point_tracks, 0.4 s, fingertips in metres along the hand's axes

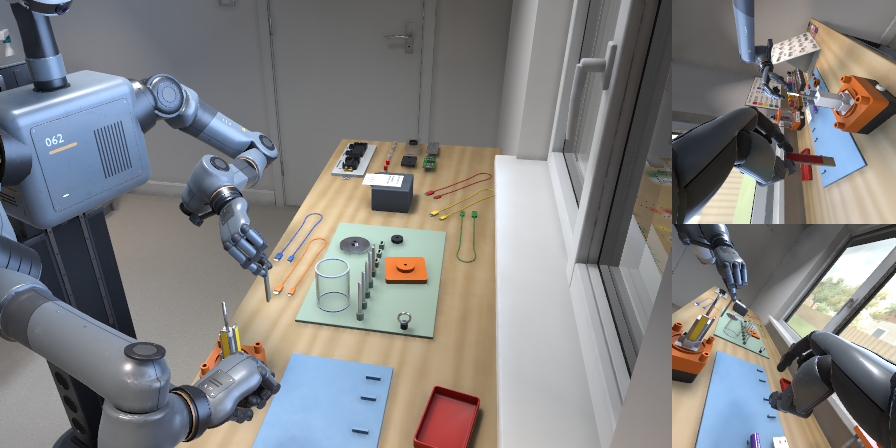R -116 252 818, 33 56 76, 54 -78 33, 18, tips 17 23 123, 26 70 125, 6 44 75, -13 40 67. L -137 80 1078, 68 71 16, 4 -26 97, 1, tips 17 -34 123, 25 -58 125, 6 -45 63, -14 -43 57. Base. Camera 797, -3 -87 -49
0: (213.6, 367.0, 0.727)
1: (247.1, 408.5, 0.812)
2: (262.4, 385.4, 0.825)
3 thumb: (0.017, 0.023, 0.123)
4 index: (0.026, 0.070, 0.125)
5 middle: (0.006, 0.044, 0.075)
6 ring: (-0.013, 0.040, 0.067)
10: (218.2, 219.7, 1.059)
11: (264.0, 262.9, 1.088)
12: (262.2, 266.5, 1.068)
13 thumb: (0.017, -0.034, 0.123)
14 index: (0.025, -0.058, 0.125)
15 middle: (0.006, -0.045, 0.063)
16 ring: (-0.014, -0.043, 0.057)
base: (0.000, 0.000, 0.000)

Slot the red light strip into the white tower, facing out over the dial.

0: (213.4, 366.9, 0.727)
1: (247.0, 408.3, 0.812)
2: (262.2, 385.4, 0.825)
5 middle: (0.006, 0.044, 0.076)
10: (171.4, 244.4, 1.003)
11: (220.8, 289.4, 1.032)
12: (218.1, 293.6, 1.013)
13 thumb: (0.020, -0.045, 0.120)
14 index: (0.024, -0.047, 0.121)
16 ring: (-0.013, -0.043, 0.057)
